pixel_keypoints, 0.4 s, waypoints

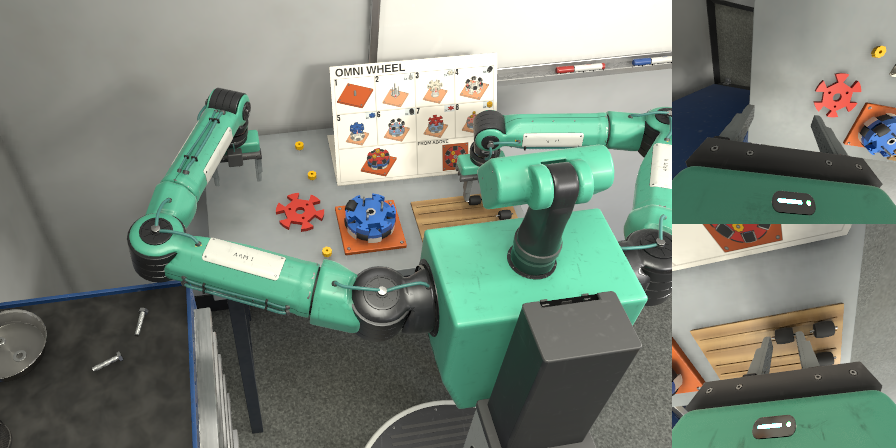R 344 -75 1796, -1 65 76, 99 -12 11, 35. L -225 -107 1671, -1 65 76, 99 -12 12, 85. Base. Camera 1362, 1 -65 -76

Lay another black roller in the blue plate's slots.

R644405504 L397371500 B500500500
